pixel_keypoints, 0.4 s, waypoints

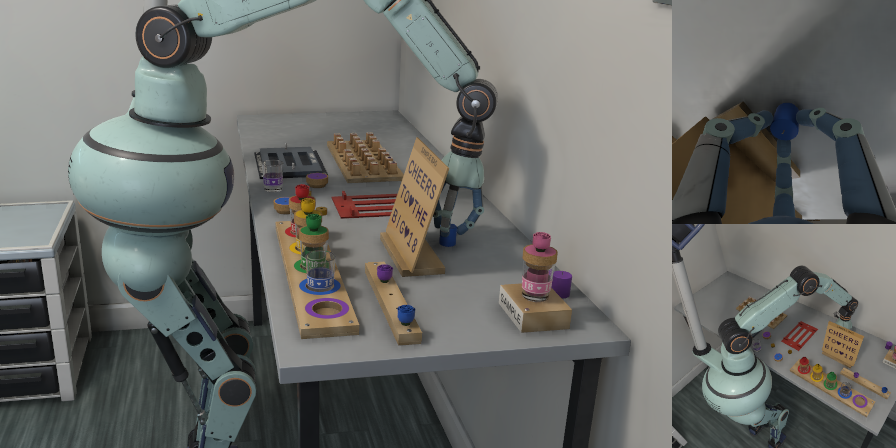R 221 4 1506, -16 93 34, 62 36 -69, 32, tips 0 -23 147, 22 12 147, -20 12 147. Base. Camera 594, 1 -93 -37

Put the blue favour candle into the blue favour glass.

R624415500604497496617506504t500511496i487493494m514492493 B500500500
